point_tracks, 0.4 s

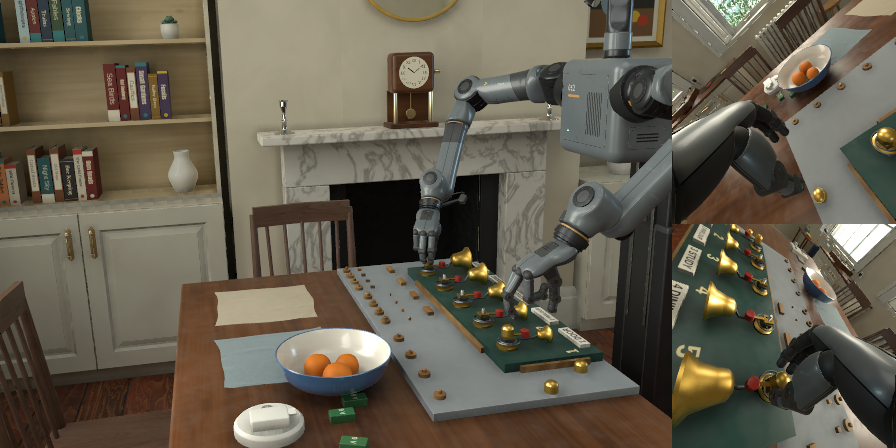R 270 94 1925, 3 97 25, -38 24 -90, 31, tips 16 23 123, 26 70 125, 6 71 125, -13 40 67. L 372 158 1271, 3 97 24, 98 -7 17, 63, tips 17 -7 124, 27 -86 125, 6 -87 125, -13 -40 67. Base. Camera 654, -3 -97 -24
0: (429.6, 215.0, 1.895)
1: (431.5, 253.2, 1.948)
2: (427.0, 258.2, 1.902)
3: (0.016, 0.023, 0.123)
4: (0.026, 0.070, 0.125)
5: (0.006, 0.071, 0.125)
6: (-0.013, 0.040, 0.067)
10: (534.2, 245.5, 1.243)
11: (551.9, 304.4, 1.278)
12: (511.1, 308.5, 1.264)
13: (0.017, -0.007, 0.124)
14: (0.027, -0.086, 0.125)
15: (0.006, -0.087, 0.125)
16: (-0.013, -0.040, 0.067)
base: (0.000, 0.000, 0.000)

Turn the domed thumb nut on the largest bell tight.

0: (428.3, 214.9, 1.898)
1: (422.9, 253.3, 1.950)
2: (433.1, 257.7, 1.905)
3: (0.017, 0.023, 0.123)
4: (0.025, 0.070, 0.125)
10: (534.1, 245.7, 1.243)
11: (551.8, 304.7, 1.278)
12: (510.9, 308.8, 1.264)
15: (0.006, -0.088, 0.125)
16: (-0.013, -0.040, 0.066)
